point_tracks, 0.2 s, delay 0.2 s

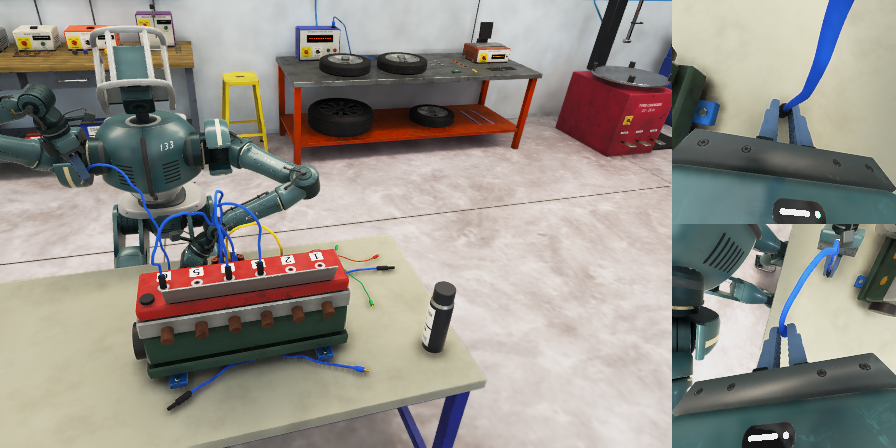R -660 -133 1208, 12 72 68, 71 41 -56, 11. L -480 175 1358, -63 78 8, -26 -30 92, 14. Base. Camera 954, 5 -84 -54
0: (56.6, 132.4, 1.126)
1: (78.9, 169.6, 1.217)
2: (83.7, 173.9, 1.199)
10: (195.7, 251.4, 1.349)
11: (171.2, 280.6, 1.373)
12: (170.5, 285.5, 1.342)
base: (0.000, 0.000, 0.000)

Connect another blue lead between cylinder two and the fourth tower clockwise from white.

0: (62.1, 136.8, 1.126)
1: (87.0, 173.8, 1.215)
2: (89.6, 176.8, 1.202)
10: (201.0, 245.5, 1.351)
11: (176.6, 276.1, 1.368)
12: (176.5, 279.0, 1.350)
